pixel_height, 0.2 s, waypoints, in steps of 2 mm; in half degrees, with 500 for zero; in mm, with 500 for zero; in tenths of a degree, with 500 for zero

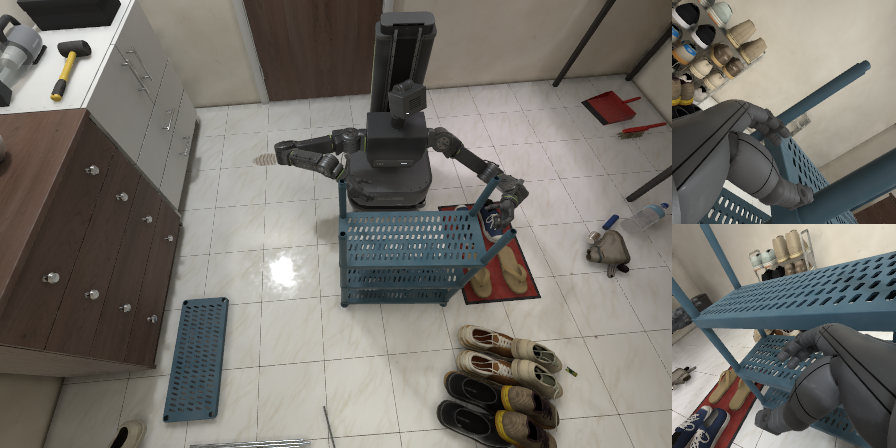R 112 1032 734, 85 50 18, 17 6 -98, 56, tips 13 5 104, 20 73 105, 5 74 105, -8 34 55, -18 33 50. L 545 1000 583, -96 -17 -23, -23 -3 97, 55, tips 13 -6 105, 20 -73 105, 5 -73 105, -8 -33 55, -18 -33 50. Base. Camera 1559, -3 87 49, 100 3 0

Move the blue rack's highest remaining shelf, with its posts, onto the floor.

R355187276498503500501i500500500r500500500l500500500 L493212291500503499501t500500500i500500500m500500500r500500500l500500500 B500500500
